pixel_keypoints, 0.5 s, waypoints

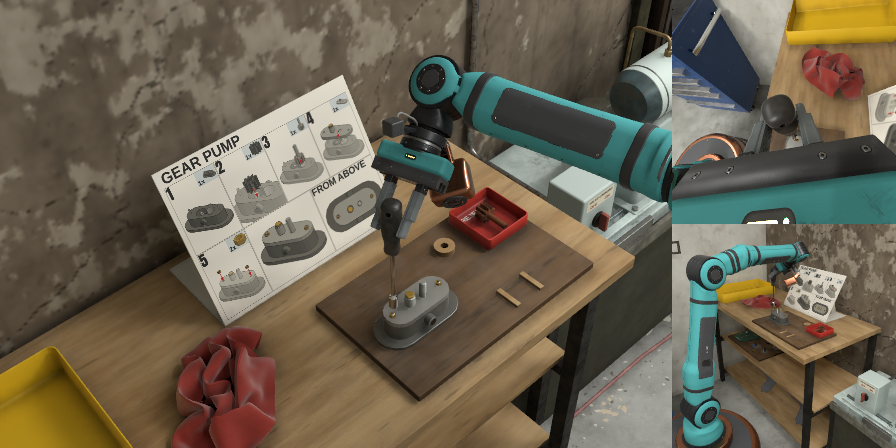R 82 3 1319, -36 93 -2, -85 -32 42, 33. Camera 1190, -7 -72 -69

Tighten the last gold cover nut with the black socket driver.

R581401506565517509541503506
